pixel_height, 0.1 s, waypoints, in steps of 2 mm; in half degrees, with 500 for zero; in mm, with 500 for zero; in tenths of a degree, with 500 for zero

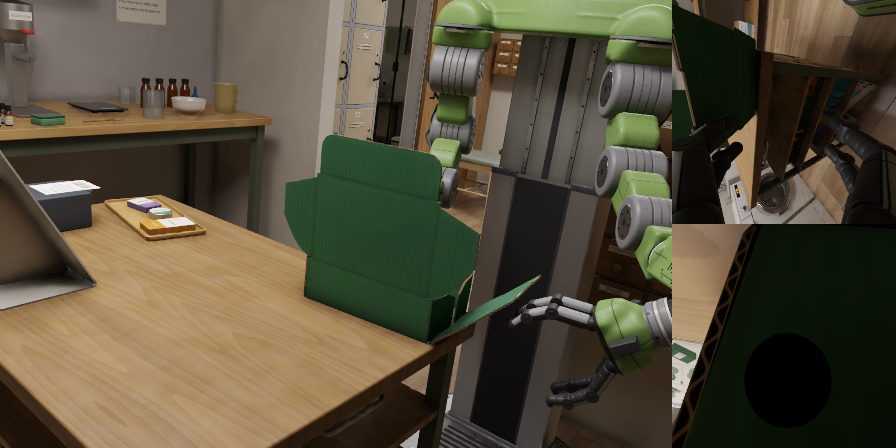R 18 383 947, -56 56 -61, 80 17 -57, 4, tips 19 -14 145, 18 5 145, -18 0 144, -18 -19 146. L 320 391 734, -71 58 40, 52 82 -25, 100, tips 18 58 147, 18 -58 146, -18 -58 146, -18 58 146. Base. Camera 1277, 3 30 96, 100 -9 0

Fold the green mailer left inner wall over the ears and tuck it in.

R324272447499500501496t500518491i500473483m500477485r500531484 L530345448501499500487t500492501i500509501m500510501r500490501 B500500500
